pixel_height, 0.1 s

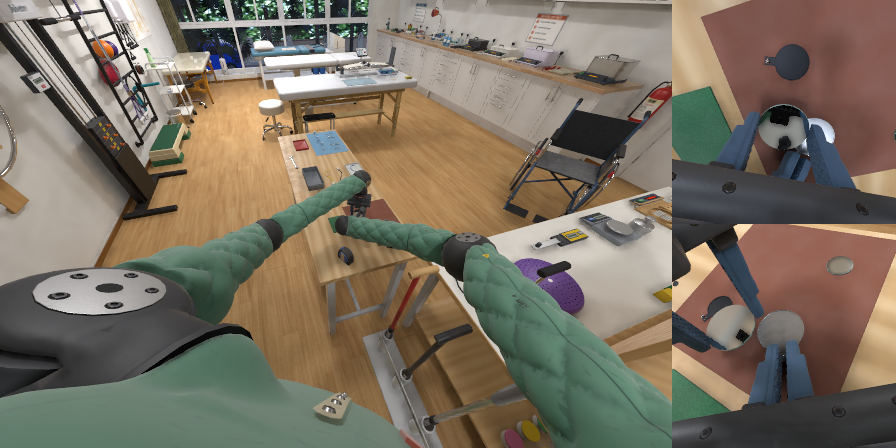R 127 816 776, 43 65 62, 82 0 -57, 7. L 111 793 834, 0 100 0, 98 0 -19, 49. Camera 834, 0 72 69, 100 0 0

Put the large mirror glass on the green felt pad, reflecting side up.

R360225013499500500499 L347213042500517500496
